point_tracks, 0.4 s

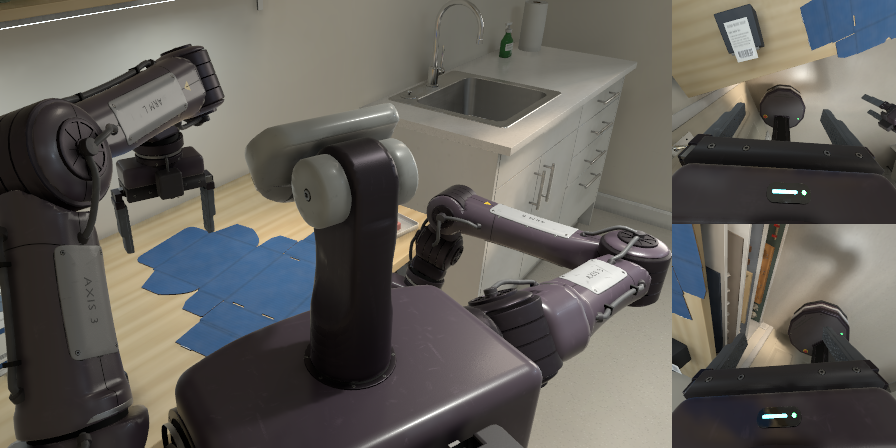R 109 218 1173, -34 87 36, 93 37 -2, 110. L -245 13 932, -1 87 49, 86 -24 45, 110. Base. Camera 850, 1 -87 -49
0: (418.7, 286.7, 1.129)
1: (361.2, 327.4, 1.174)
2: (426.3, 353.6, 1.171)
10: (158.7, 157.0, 0.873)
11: (210.5, 221.5, 0.961)
12: (124.4, 243.4, 0.902)
base: (0.000, 0.000, 0.000)

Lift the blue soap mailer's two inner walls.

0: (365.9, 301.0, 1.137)
1: (313.8, 350.1, 1.165)
2: (380.1, 362.0, 1.191)
10: (158.4, 156.9, 0.873)
11: (210.4, 221.3, 0.961)
12: (124.3, 243.3, 0.902)
